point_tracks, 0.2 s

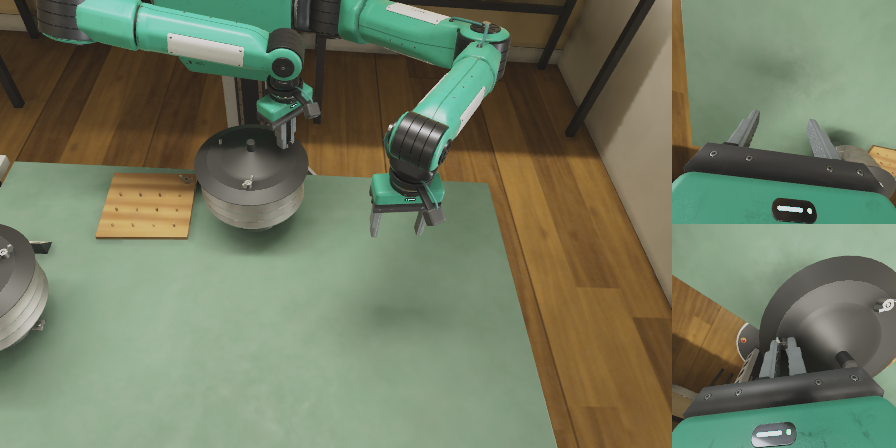R -108 -180 1077, -7 61 79, -68 55 -49, 12. L 108 8 898, -7 62 79, -99 4 -12, 70. Camera 945, 8 -61 -79
0: (284.0, 93.0, 0.982)
1: (289.9, 135.3, 1.084)
2: (279.0, 142.3, 1.069)
10: (407.8, 181.4, 0.804)
11: (370.7, 228.4, 0.893)
12: (420.3, 226.2, 0.904)

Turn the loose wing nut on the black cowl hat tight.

0: (284.2, 92.8, 0.982)
1: (291.8, 134.0, 1.087)
2: (277.2, 143.0, 1.067)
10: (408.1, 181.4, 0.804)
11: (370.9, 228.4, 0.893)
12: (420.5, 226.1, 0.904)
